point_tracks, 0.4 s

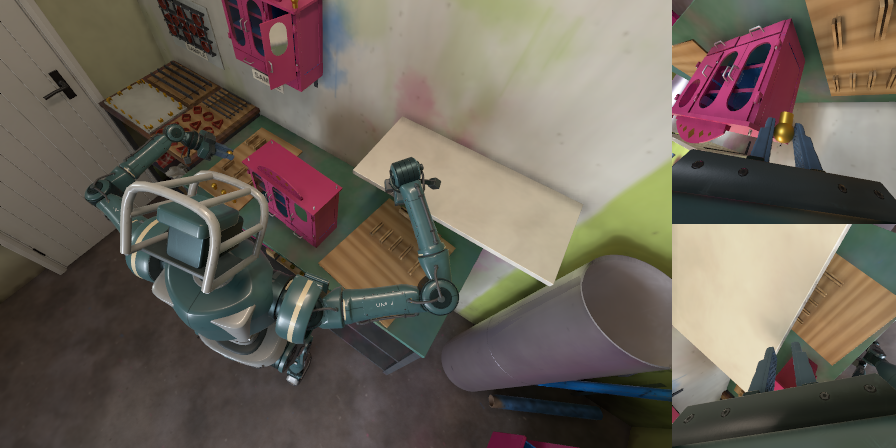R 192 -98 958, 12 13 98, 10 98 -14, 22. L -419 -277 1233, 73 20 66, -28 -79 55, 25. Base. Camera 1234, 3 -51 -86
0: (401.1, 180.9, 0.840)
1: (396.6, 184.6, 0.961)
2: (398.4, 197.9, 0.955)
10: (198.4, 141.7, 1.154)
11: (228.6, 149.2, 1.246)
12: (229.7, 156.8, 1.221)
base: (0.000, 0.000, 0.000)

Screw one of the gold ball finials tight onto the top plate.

0: (401.0, 180.9, 0.840)
1: (396.6, 184.5, 0.961)
2: (398.4, 197.9, 0.955)
10: (209.3, 132.8, 1.097)
11: (241.1, 142.9, 1.182)
12: (240.8, 151.0, 1.160)
